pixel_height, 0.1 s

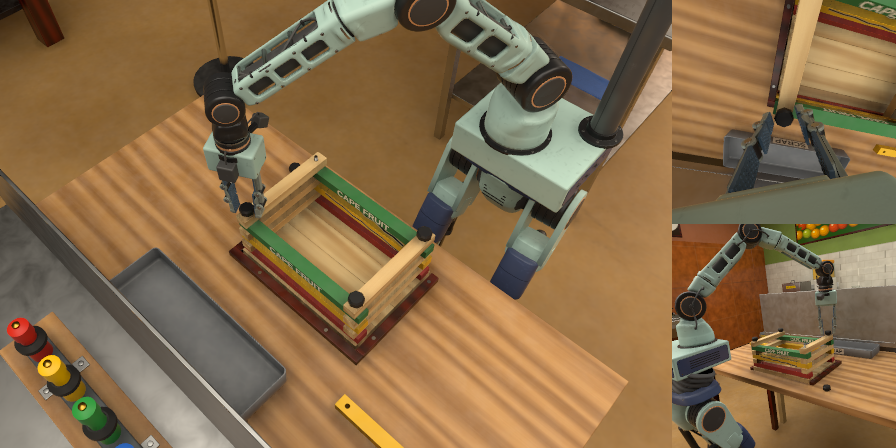R -189 972 743, 0 100 -1, 96 0 -27, 41. Base. Camera 1154, -1 81 58, 100 1 0

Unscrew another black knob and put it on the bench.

R245204182501556500500 B500500500
